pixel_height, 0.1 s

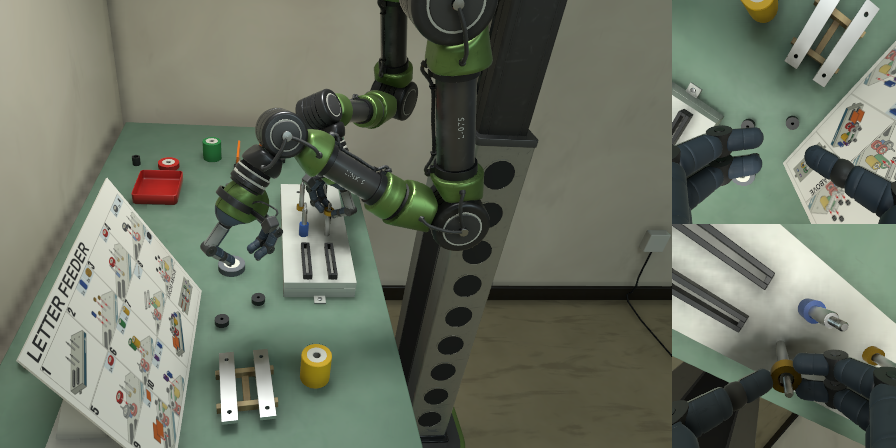R 43 674 1051, -5 100 8, -71 -9 70, 15, tips 0 -17 129, 12 15 130, -12 16 131. L -109 595 762, 0 100 0, -78 0 -62, 32, tips 0 25 130, 12 -24 131, -12 -24 131. Base. Camera 773, 5 55 83, 100 -9 0

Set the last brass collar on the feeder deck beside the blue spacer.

R326227059500500500485t500505498i500494497m500494497 L242259177500500500501t500500500i500499500m500500500 B500500500
